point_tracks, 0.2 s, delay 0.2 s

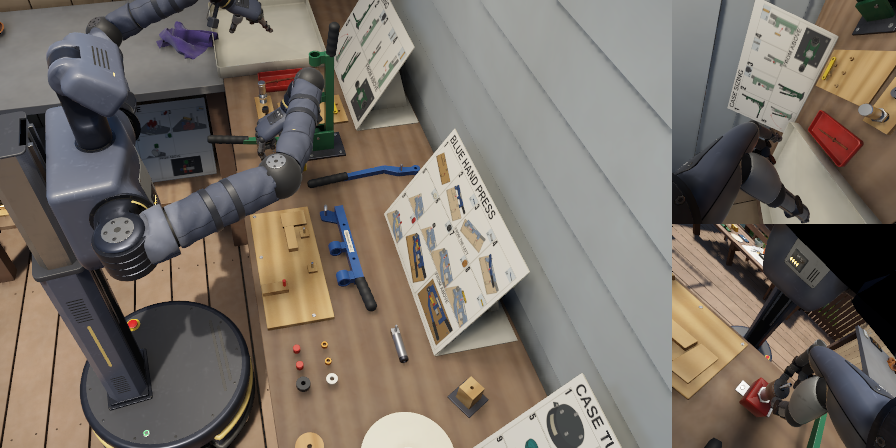R -158 -171 1561, -1 66 75, -94 25 -23, 13, tips 15 27 124, 15 67 125, 7 44 70, -10 40 62, -21 39 56. L -250 -578 1804, -3 25 97, -100 3 -4, 70, tips 15 12 123, 16 -102 125, 6 -43 75, -10 -40 66, -22 -39 59. Base. Camera 1172, 1 -66 -75
0: (270.0, 119.7, 1.471)
1: (279.7, 155.0, 1.565)
2: (267.3, 157.9, 1.557)
3: (0.015, 0.027, 0.124)
4: (0.015, 0.067, 0.125)
5: (0.007, 0.044, 0.070)
6: (-0.010, 0.040, 0.062)
7: (-0.021, 0.039, 0.056)
10: (246.2, 4.2, 1.688)
11: (235.6, 28.9, 1.802)
12: (265.9, 28.2, 1.805)
13: (0.015, 0.012, 0.123)
14: (0.016, -0.102, 0.125)
15: (0.006, -0.043, 0.075)
16: (-0.010, -0.040, 0.066)
17: (-0.022, -0.039, 0.059)
base: (0.000, 0.000, 0.000)

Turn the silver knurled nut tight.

0: (270.2, 120.2, 1.470)
1: (277.0, 158.2, 1.557)
2: (270.4, 155.7, 1.563)
3: (0.017, 0.044, 0.120)
4: (0.018, 0.051, 0.121)
5: (0.007, 0.044, 0.066)
6: (-0.010, 0.041, 0.058)
7: (-0.021, 0.040, 0.053)
10: (246.4, 4.3, 1.687)
11: (235.7, 28.9, 1.801)
12: (266.2, 28.3, 1.805)
13: (0.016, 0.013, 0.123)
14: (0.016, -0.105, 0.124)
17: (-0.021, -0.040, 0.058)
